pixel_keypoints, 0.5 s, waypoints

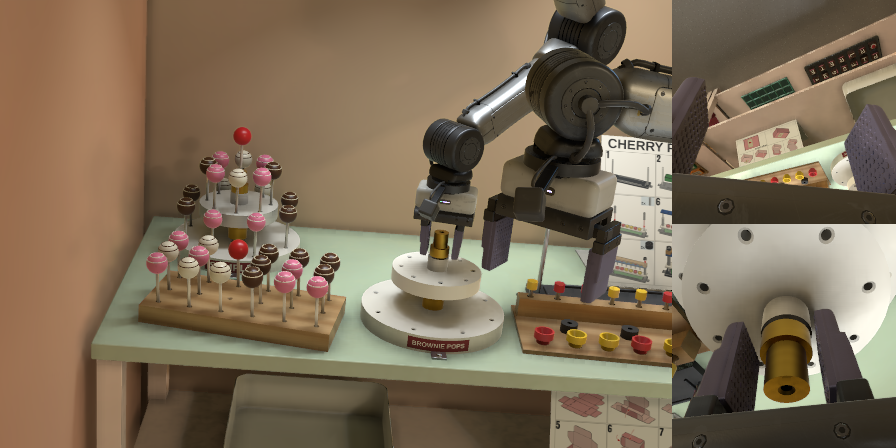R 171 37 1654, -8 94 34, -98 -15 16, 40. L 201 44 973, -8 94 34, -80 -27 54, 94. Base. Camera 724, 8 -94 -34

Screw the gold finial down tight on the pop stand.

R611428500617530510589534490 L725388500 B500500500
